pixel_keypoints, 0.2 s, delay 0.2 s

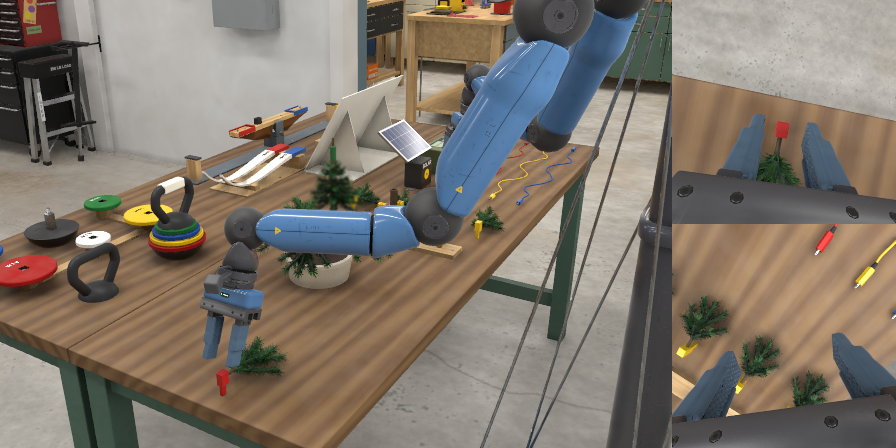R 356 -188 1987, -10 89 45, 96 -3 27, 94. L -197 227 1228, -19 98 3, -87 -19 46, 40. Base. Camera 763, -1 -92 -39

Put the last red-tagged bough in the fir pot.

R633337500 L399603503372696504400710503 B500500500
